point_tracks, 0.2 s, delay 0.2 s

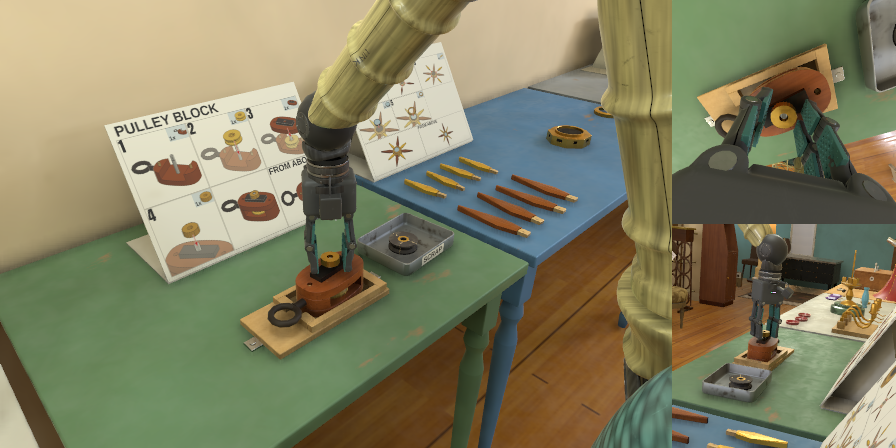R -9 52 858, 2 87 50, 100 -5 6, 41. Camera 569, -1 -87 -50
0: (327.6, 188.8, 0.798)
1: (310.9, 255.4, 0.856)
2: (347.6, 253.3, 0.860)

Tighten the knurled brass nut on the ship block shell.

0: (327.6, 188.3, 0.798)
1: (323.0, 254.3, 0.857)
2: (335.5, 253.6, 0.858)
